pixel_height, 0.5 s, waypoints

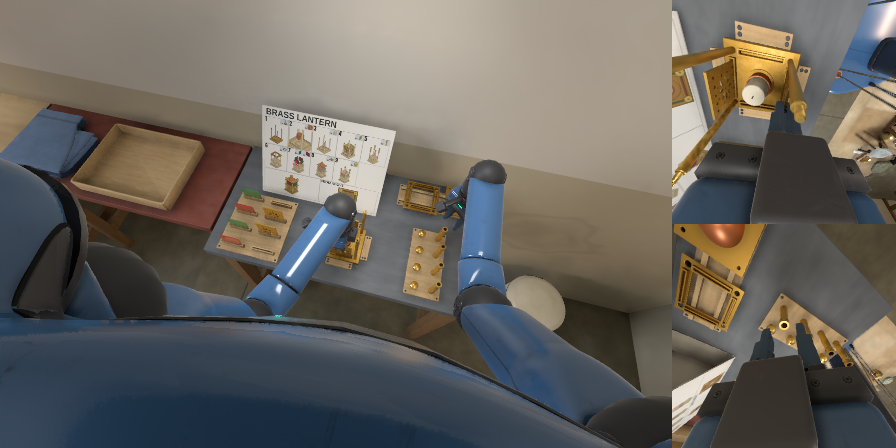R 347 797 410, 0 100 0, 50 0 -86, 34. L 11 845 353, 0 100 0, -26 1 -97, 2. Base. Camera 940, 0 89 45, 100 0 0

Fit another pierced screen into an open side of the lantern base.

R452220143 L339244094500500500510 B500500500
